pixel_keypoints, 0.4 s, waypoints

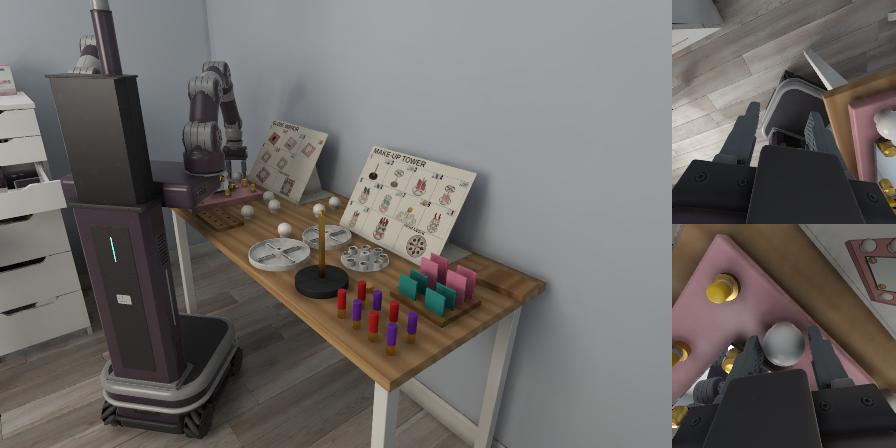R -430 -213 1846, -2 92 39, 100 1 2, 52. L -832 -240 1760, 0 92 40, 100 -3 9, 52. Base. Camera 600, 1 -92 -40

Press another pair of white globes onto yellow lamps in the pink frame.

R399384499393425499409425499 L295369499309412499291413499 B500500500
